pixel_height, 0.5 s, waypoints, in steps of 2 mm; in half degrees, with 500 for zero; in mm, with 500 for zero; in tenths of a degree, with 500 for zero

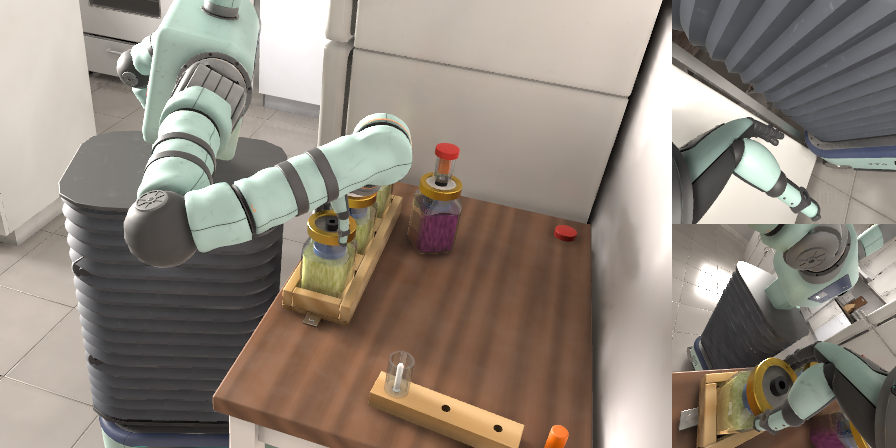R 38 558 849, 0 100 1, -39 -1 92, 70, tips 12 -1 104, 18 82 106, 4 81 105. L -207 1008 1488, 0 100 0, -68 0 73, 81, tips 13 10 103, 18 -89 104, 3 -89 105. Base. Camera 1521, 4 55 84, 100 -8 0

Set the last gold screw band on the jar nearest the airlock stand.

R331224481499600500485t500514501i499496501m500493500 L229226257 B500500500
